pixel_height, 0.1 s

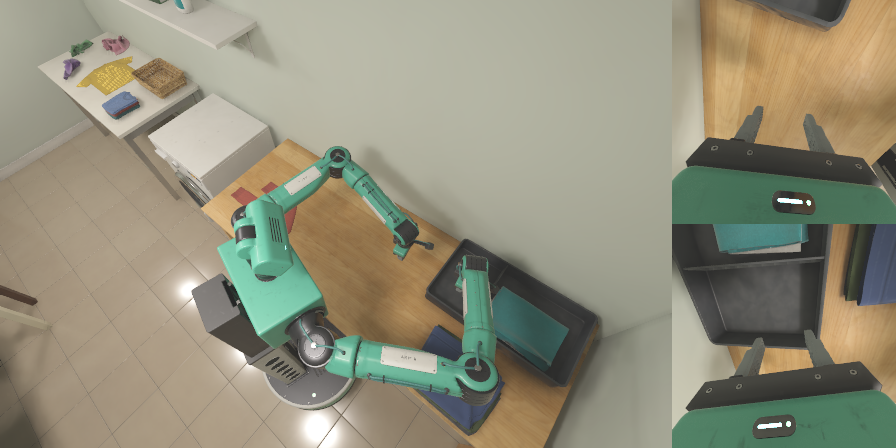R 392 1199 466, 10 99 14, -55 17 -82, 60. L 185 1195 606, 9 99 14, -55 17 -82, 60. Base. Camera 1415, -7 84 53, 100 8 0

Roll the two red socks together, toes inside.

R462280217500500500500 L404250220500500500500 B469553519
